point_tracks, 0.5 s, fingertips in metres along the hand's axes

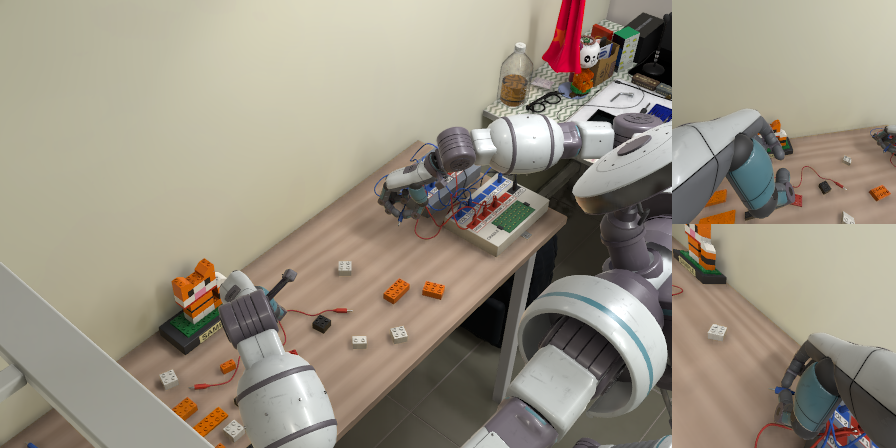R 165 -21 2230, -2 78 62, -92 -26 30, 0, tips 24 43 134, 27 69 136, 9 56 79. L -134 155 1718, 39 30 87, 74 45 -49, 6, tips 24 -39 133, 26 -77 135, 9 -54 93. Camera 1560, -1 -73 -68
0: (403.1, 176.2, 2.156)
1: (403.6, 215.8, 2.227)
2: (396.2, 213.8, 2.233)
3 thumb: (0.024, 0.043, 0.134)
4 index: (0.027, 0.069, 0.136)
5 middle: (0.009, 0.056, 0.079)
10: (236.9, 287.9, 1.614)
11: (271.6, 305.6, 1.712)
12: (262.1, 298.9, 1.725)
13 thumb: (0.024, -0.039, 0.133)
14 index: (0.026, -0.077, 0.135)
15 middle: (0.009, -0.054, 0.093)

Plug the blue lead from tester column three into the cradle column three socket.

0: (409.3, 167.8, 2.119)
1: (409.5, 203.1, 2.205)
2: (401.9, 201.1, 2.210)
3 thumb: (0.025, 0.053, 0.129)
4 index: (0.029, 0.059, 0.131)
10: (236.9, 287.9, 1.614)
11: (271.6, 305.6, 1.712)
12: (262.2, 298.9, 1.725)
